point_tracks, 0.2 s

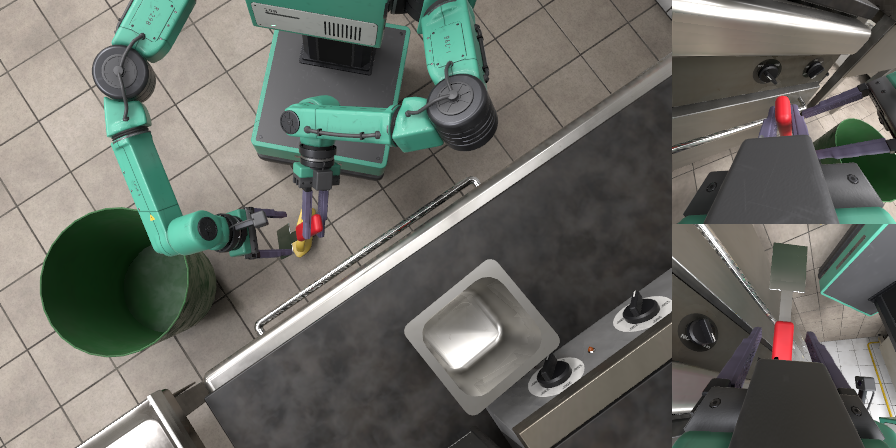R -107 19 1144, 57 2 82, -16 -98 14, 65. L -44 15 1113, -6 93 37, -91 10 -39, 18. Camera 1817, 0 -14 -99
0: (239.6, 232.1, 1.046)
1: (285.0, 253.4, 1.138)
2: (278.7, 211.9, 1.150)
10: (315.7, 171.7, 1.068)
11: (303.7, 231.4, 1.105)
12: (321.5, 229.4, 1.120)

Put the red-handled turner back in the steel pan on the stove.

0: (217.4, 231.9, 1.016)
1: (266.0, 253.6, 1.108)
2: (259.7, 211.1, 1.120)
10: (316.9, 165.4, 1.041)
11: (307.7, 225.6, 1.084)
12: (317.4, 224.6, 1.092)
